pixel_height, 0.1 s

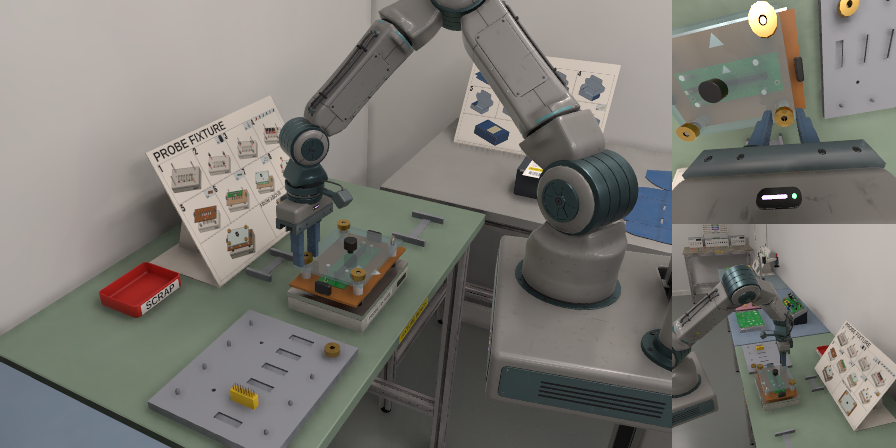R -56 612 988, -1 100 -1, -57 -1 -82, 34. Base. Camera 725, 0 48 88, 100 0 0

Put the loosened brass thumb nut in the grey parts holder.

R305254113499563500500 B500500500
